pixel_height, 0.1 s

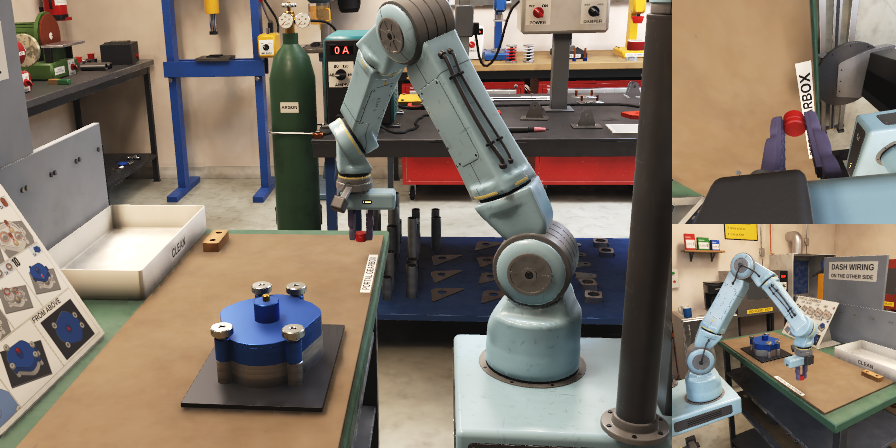R 23 494 1521, 0 100 0, 99 0 -12, 21. Base. Camera 563, -1 30 95, 100 3 0

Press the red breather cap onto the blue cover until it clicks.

R349229086500489500480 B500500500
